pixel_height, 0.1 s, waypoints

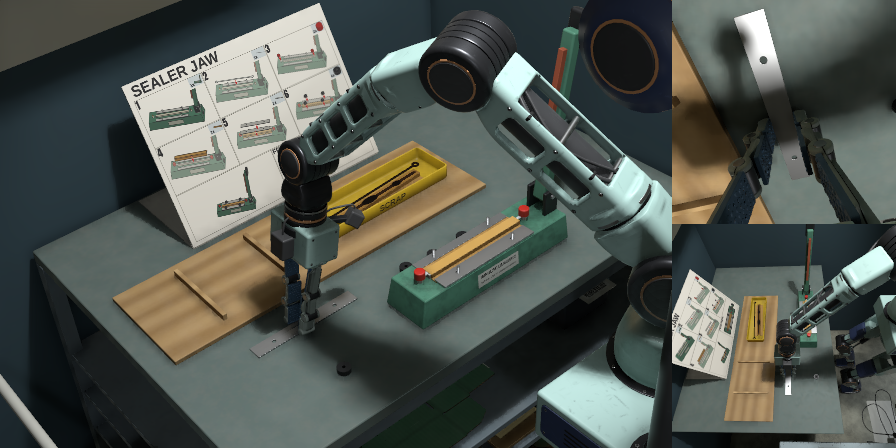R -142 1127 1221, -14 98 -11, 62 0 -78, 24. Base. Camera 1151, -5 61 79, 100 8 0

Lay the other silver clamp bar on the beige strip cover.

R300294063500500500490 B500500500
